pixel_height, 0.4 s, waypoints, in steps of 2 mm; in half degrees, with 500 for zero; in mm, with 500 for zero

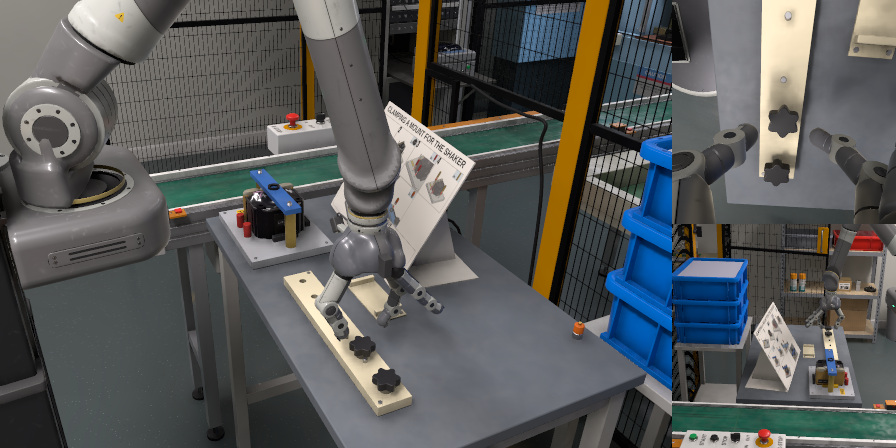R 50 600 807, 0 100 0, 90 0 45, 54, tips 0 -40 175, 30 120 161, 0 37 178, -30 122 159. Camera 1489, 0 46 89, 100 -1 0

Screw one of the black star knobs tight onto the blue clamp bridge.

R362329436500500500479t500511500i500505496m500488500r500503497
